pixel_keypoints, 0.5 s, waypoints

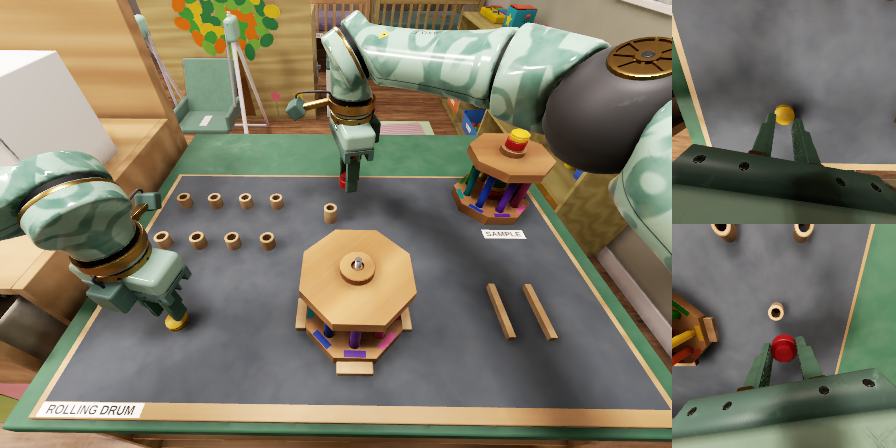R 23 -84 541, 0 68 73, -22 -72 66, 32. L -242 122 421, 0 68 73, 98 16 -15, 24. Base. Head 0 46. Camera 441, 0 -69 -73

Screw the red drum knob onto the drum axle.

R523333158527469224508444217 L287550499 B500500500
